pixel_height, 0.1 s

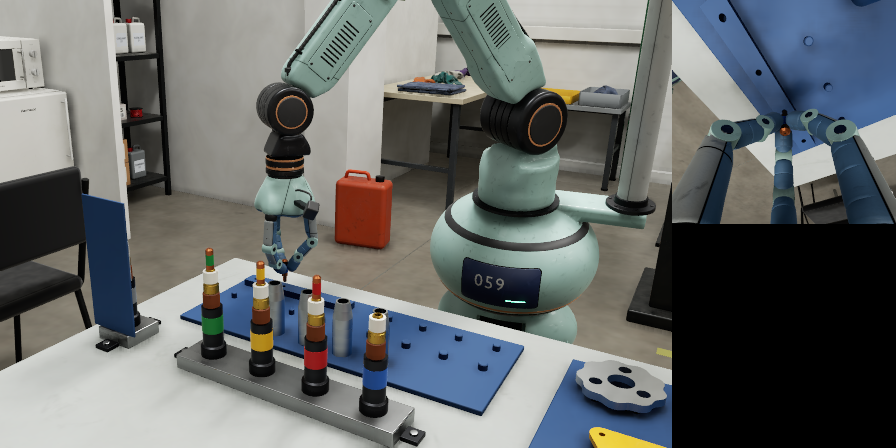R -74 407 1007, 0 100 0, -100 0 0, 5, tips 0 -9 146, 10 5 146, -9 5 146. Base. Camera 469, 1 32 95, 100 -2 0

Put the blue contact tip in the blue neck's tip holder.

R291254091500500500495t500509495i488493493m513493492 B500500500
